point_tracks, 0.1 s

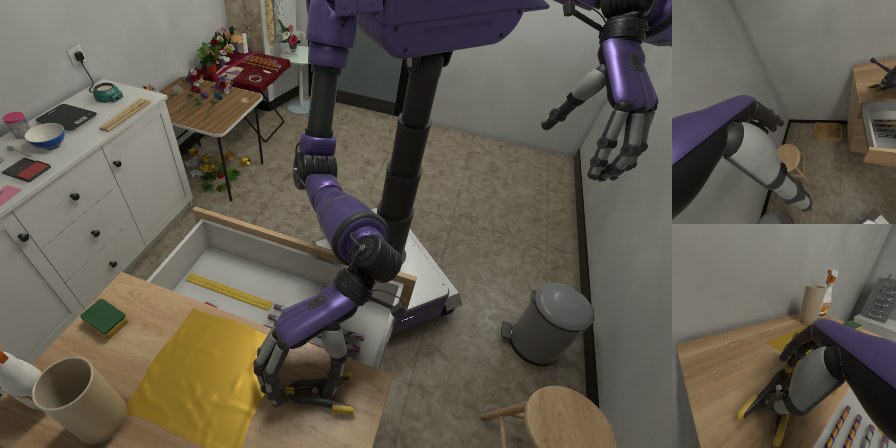R -72 369 896, -8 96 26, -97 -1 -26, 88, tips 27 25 218, 37 139 219, 7 139 219, -22 140 213, -48 144 191. L 582 -193 993, -28 69 67, -23 -72 65, 168, tips 26 19 216, 37 -182 218, 7 -183 219, -22 -184 213, -49 -181 180. Camera 1118, 4 -70 -72
0: (305.4, 341.7, 0.865)
1: (325.9, 387.4, 0.910)
2: (277.9, 392.2, 0.883)
3: (0.027, 0.025, 0.218)
4: (0.037, 0.139, 0.219)
5: (0.007, 0.139, 0.219)
6: (-0.022, 0.140, 0.213)
7: (-0.048, 0.144, 0.191)
10: (607.5, 100.4, 0.913)
11: (549.9, 122.8, 1.054)
12: (597.2, 168.4, 0.931)
13: (0.026, 0.019, 0.216)
14: (0.037, -0.182, 0.218)
15: (0.007, -0.183, 0.219)
16: (-0.022, -0.184, 0.213)
17: (-0.049, -0.181, 0.180)

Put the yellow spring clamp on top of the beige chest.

0: (306.1, 340.8, 0.863)
1: (329.0, 386.3, 0.911)
2: (275.3, 391.5, 0.879)
3: (0.023, 0.016, 0.218)
4: (0.037, 0.142, 0.219)
5: (0.007, 0.142, 0.219)
6: (-0.022, 0.143, 0.213)
7: (-0.048, 0.146, 0.191)
10: (607.5, 100.6, 0.913)
11: (549.9, 122.9, 1.054)
12: (597.2, 168.6, 0.931)
13: (0.026, 0.018, 0.216)
